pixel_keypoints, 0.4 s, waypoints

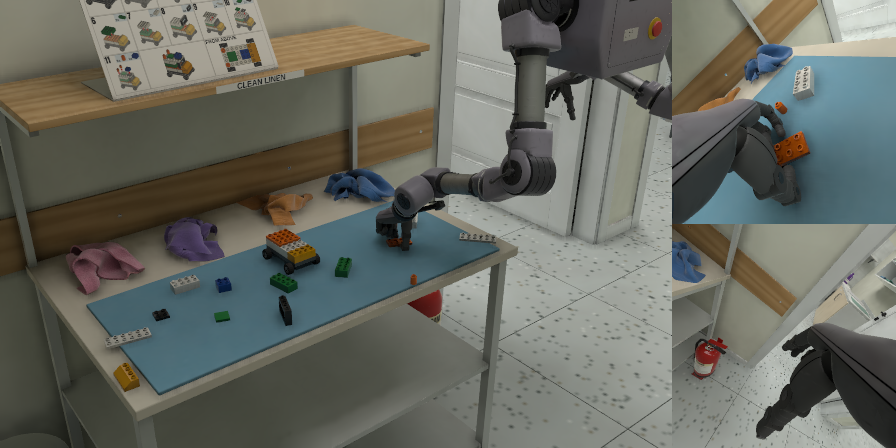R 658 -336 2225, 2 90 44, -60 -34 72, 96, tips 15 -12 123, 26 105 124, 5 106 125, -16 106 122, -40 102 103. L 163 54 1974, 0 88 47, 36 44 -83, 27, tips 16 -18 108, 24 -75 109, 5 -44 74, -11 -40 66, -27 -37 60. Base. Camera 935, -1 -90 -44

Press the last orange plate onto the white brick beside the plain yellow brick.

R722272500 L562467499563532503557524496t500487500i499512500m500500500r500500500l500500500 B500501500
